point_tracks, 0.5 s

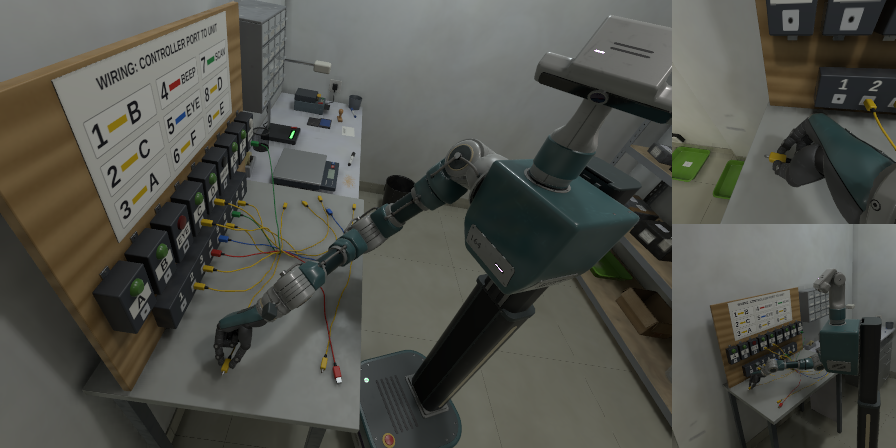R -243 305 713, -25 97 6, -96 -26 9, 2, tips 15 34 124, 17 57 126, 7 44 65, -10 41 58, -21 40 52. Base. Camera 1562, 15 -75 -65
0: (238.7, 308.4, 0.706)
1: (230.6, 360.9, 0.712)
2: (221.5, 358.0, 0.714)
3: (0.015, 0.034, 0.124)
4: (0.017, 0.057, 0.126)
5: (0.007, 0.044, 0.065)
6: (-0.010, 0.041, 0.058)
7: (-0.021, 0.040, 0.052)
base: (0.000, 0.000, 0.000)

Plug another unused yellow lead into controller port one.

0: (242.8, 295.0, 0.707)
1: (224.5, 342.8, 0.720)
2: (218.6, 337.5, 0.728)
3: (0.017, 0.048, 0.119)
4: (0.019, 0.043, 0.120)
5: (0.007, 0.044, 0.063)
6: (-0.010, 0.041, 0.057)
7: (-0.021, 0.041, 0.051)
